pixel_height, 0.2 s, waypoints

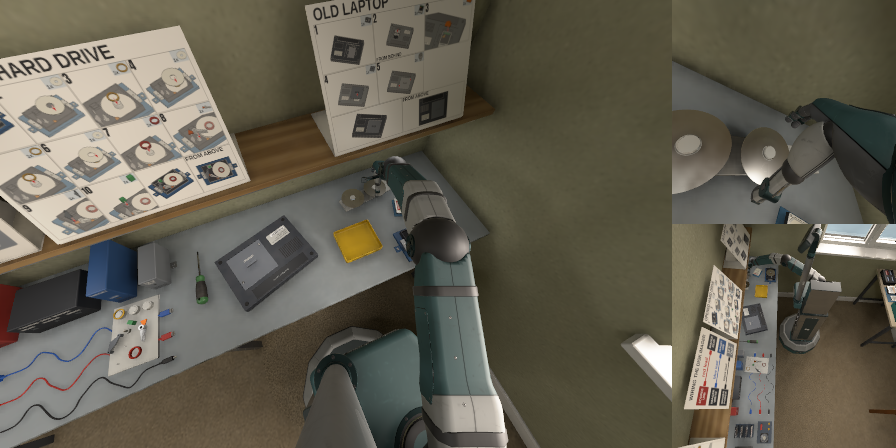R 163 733 584, 0 100 0, 0 0 100, 96, tips 15 -16 121, 21 110 122, 4 110 123. Base. Head 68 62. Camera 801, 0 88 47, 100 0 0

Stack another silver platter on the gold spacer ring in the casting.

R375181066500500500500t500500500i500500500m500499500 B500500500 E500500
